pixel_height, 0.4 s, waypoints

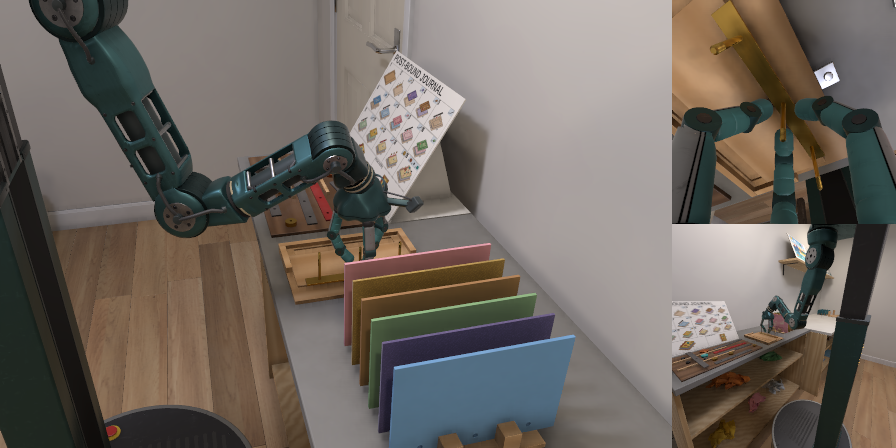R 43 578 902, 0 100 0, -72 0 -70, 24, tips 0 -20 152, 18 10 153, -17 10 152. Base. Camera 630, 0 49 87, 100 0 0

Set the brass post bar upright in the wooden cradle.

R360256053500500500491t500504500i495497500m504498500 B500500500
